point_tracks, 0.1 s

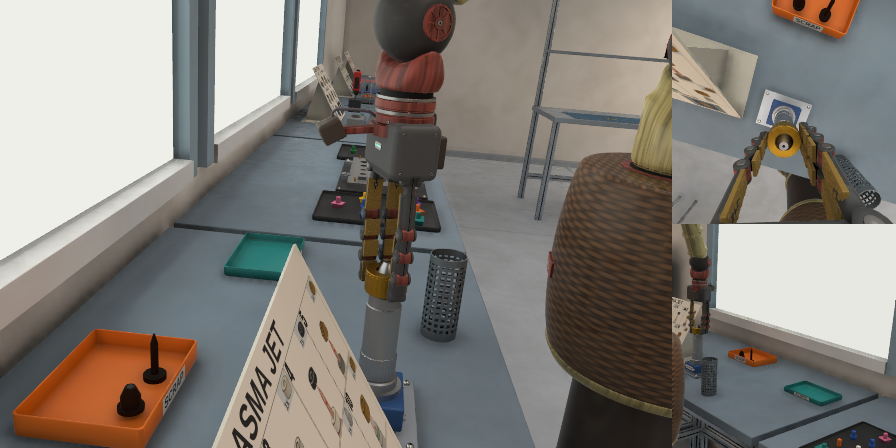R 60 57 689, -7 94 32, -28 -33 90, 48. Camera 460, 8 -95 -31
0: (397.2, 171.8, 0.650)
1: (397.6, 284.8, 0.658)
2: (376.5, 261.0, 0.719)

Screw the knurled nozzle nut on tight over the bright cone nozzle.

0: (397.8, 176.2, 0.651)
1: (396.4, 287.2, 0.663)
2: (378.2, 266.4, 0.716)
